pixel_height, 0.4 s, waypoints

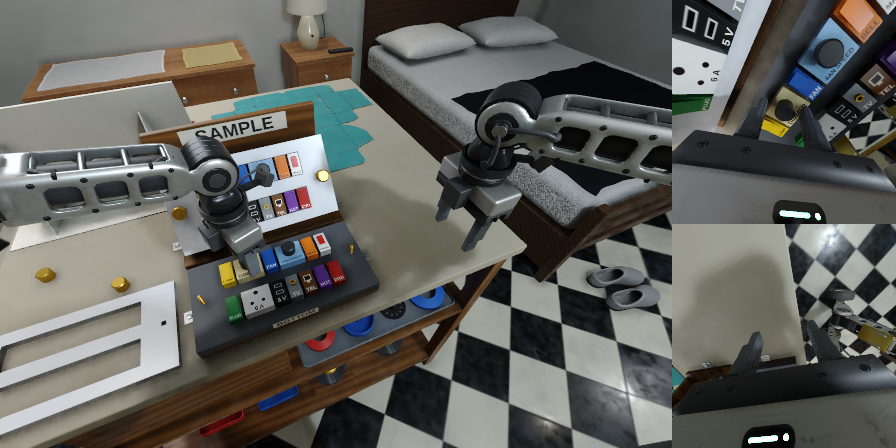R 205 388 334, 0 100 1, 40 1 -92, 62. L -164 447 311, 0 100 0, 68 0 -73, 46. Base. Head -8 48. Camera 505, 0 75 66, 100 0 0

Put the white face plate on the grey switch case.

R454228117 L216258091500505500500 B500500500
